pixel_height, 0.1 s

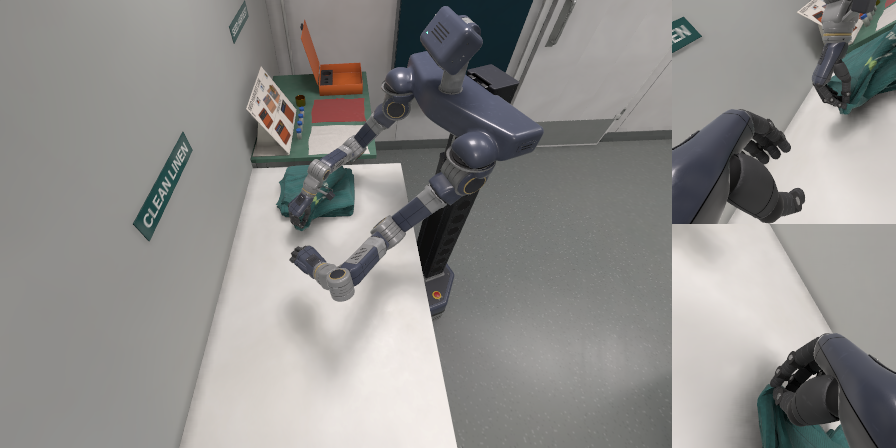R -183 960 776, -2 100 -2, -77 -3 -63, 0, tips 16 47 121, 24 56 125, 3 54 125, -13 50 122, -28 52 110. L -134 863 531, -27 91 33, 58 42 -69, 44, tips 15 -18 124, 21 -76 125, 4 -76 125, -13 -77 122, -28 -79 109. Base. Camera 1030, -4 78 62, 100 5 0

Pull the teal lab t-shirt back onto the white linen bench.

R303227053501496499500t502520489i496485493m501493497r500501500l500500500 L308262167500500500499i500500500m500500500r500500500l500499500
